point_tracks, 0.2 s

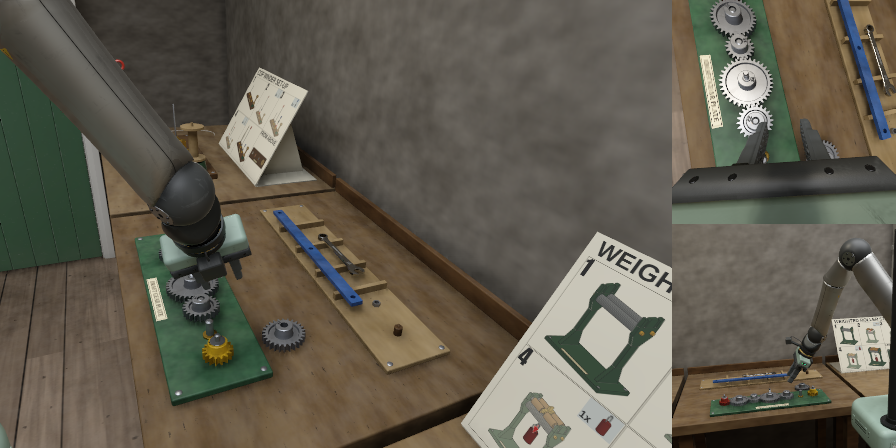R -180 81 724, 0 53 85, 94 -30 18, 40. Base. Camera 496, 7 -90 -44
0: (201.4, 236.3, 0.622)
1: (201.1, 280.9, 0.719)
2: (238.8, 268.8, 0.730)
base: (0.000, 0.000, 0.000)

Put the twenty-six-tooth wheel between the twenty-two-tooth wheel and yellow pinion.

0: (222.4, 230.1, 0.628)
1: (218.6, 289.3, 0.707)
2: (251.2, 268.3, 0.733)
